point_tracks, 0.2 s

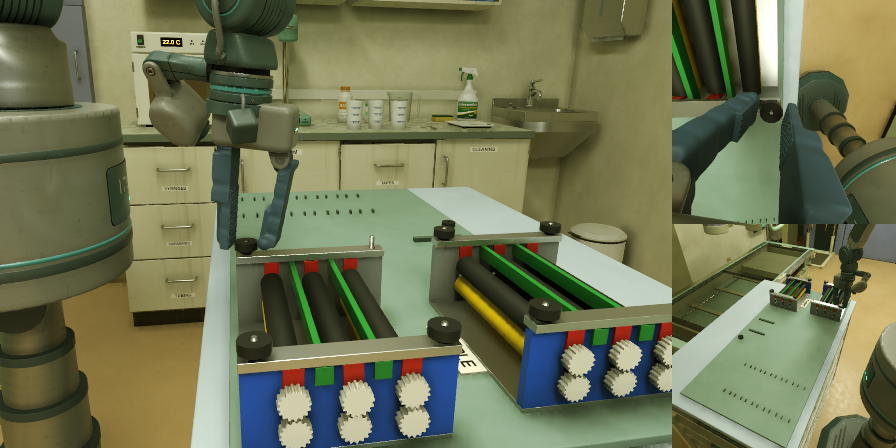R -114 13 582, -11 95 29, -99 -13 5, 29. Base. Camera 296, 1 -96 -28
0: (238.3, 125.9, 0.547)
1: (254.3, 237.7, 0.580)
2: (210.5, 231.9, 0.583)
base: (0.000, 0.000, 0.000)

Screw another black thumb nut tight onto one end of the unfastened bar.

0: (238.4, 129.3, 0.547)
1: (254.1, 239.3, 0.586)
2: (209.4, 240.2, 0.565)
